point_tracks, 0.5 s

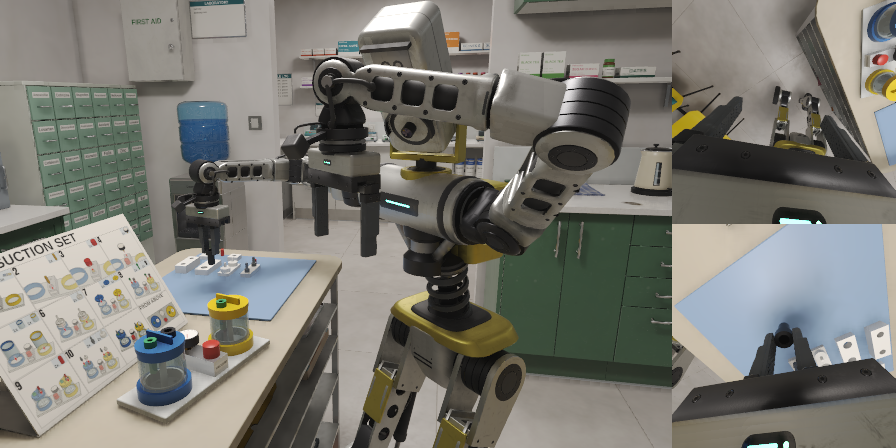R -337 68 1292, 1 97 25, -89 -10 44, 24. L 10 18 677, 1 97 25, -53 -21 82, 110. Base. Camera 520, -1 -97 -25
0: (205.9, 204.6, 1.261)
1: (216.0, 249.3, 1.282)
2: (203.2, 247.2, 1.301)
10: (341.5, 150.0, 0.647)
11: (318.9, 226.0, 0.731)
12: (369.8, 247.1, 0.624)
base: (0.000, 0.000, 0.000)

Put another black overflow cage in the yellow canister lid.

0: (212.5, 204.8, 1.147)
1: (219.7, 253.3, 1.172)
2: (213.3, 252.3, 1.181)
